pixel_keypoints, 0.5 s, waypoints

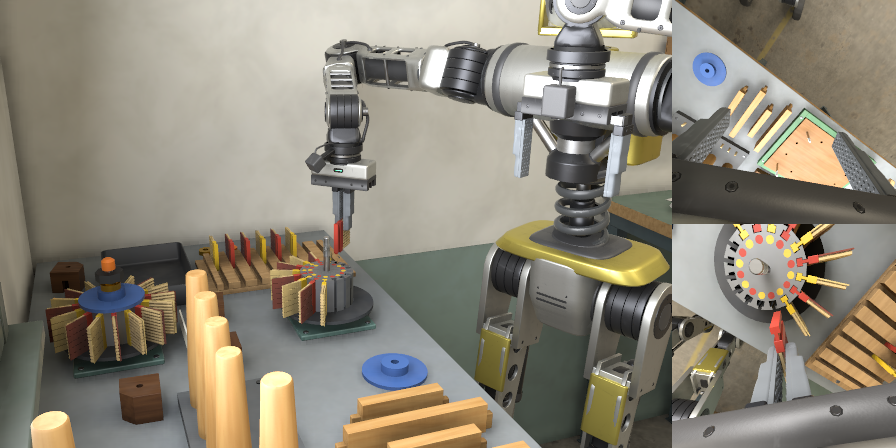R 14 -3 1316, 0 94 33, -92 -13 37, 6. L 280 -59 859, 0 95 32, 69 24 -69, 110. Base. Camera 585, 0 -95 -32

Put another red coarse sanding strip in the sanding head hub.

R508411495513506495503504494 L737279501 B500500500
